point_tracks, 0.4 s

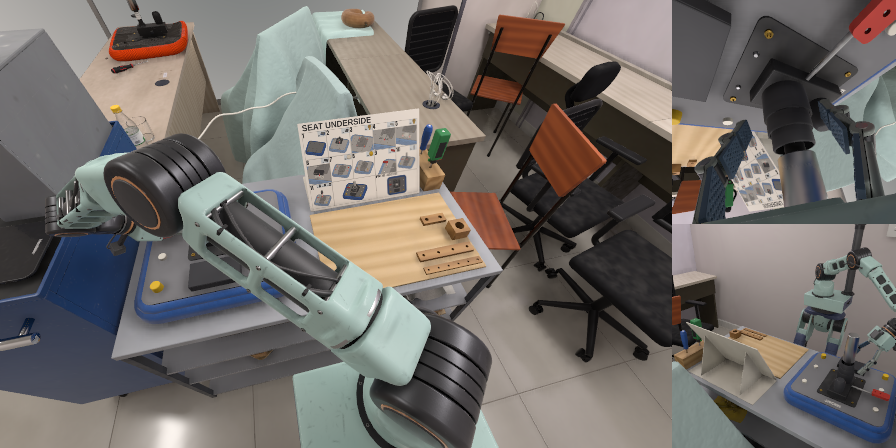R -384 0 770, 33 5 94, -86 -40 32, 90. Base. Camera 770, 0 -62 -78
0: (153.6, 220.5, 0.657)
1: (208.9, 231.4, 0.753)
2: (181.0, 215.2, 0.788)
base: (0.000, 0.000, 0.000)

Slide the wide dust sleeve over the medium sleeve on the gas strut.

0: (113.6, 235.4, 0.572)
1: (181.8, 245.6, 0.667)
2: (151.9, 226.8, 0.703)
